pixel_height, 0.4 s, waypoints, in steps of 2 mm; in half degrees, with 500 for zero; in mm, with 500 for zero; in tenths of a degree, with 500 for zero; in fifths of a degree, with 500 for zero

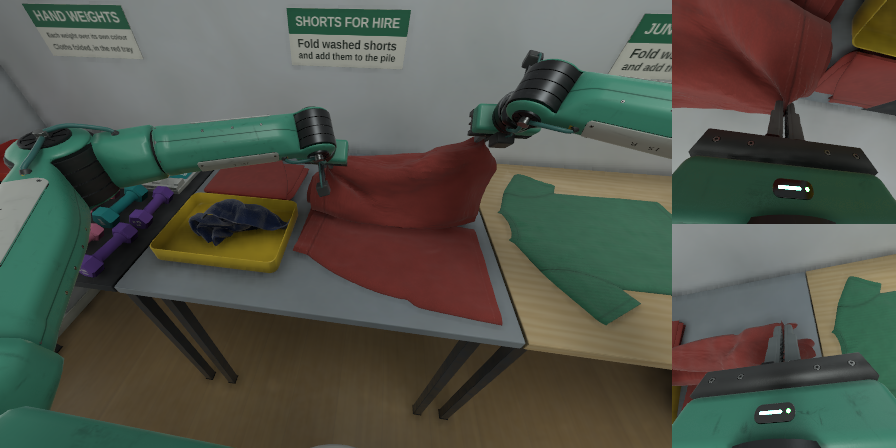R 325 279 579, 11 67 74, 99 0 -14, 3. L -21 370 617, 9 71 70, -99 0 13, 4. Base. Head 9 43. Camera 1343, 0 69 73, 100 0 0

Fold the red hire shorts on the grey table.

R480134532501500500498 L327161487500500500497 B500500500
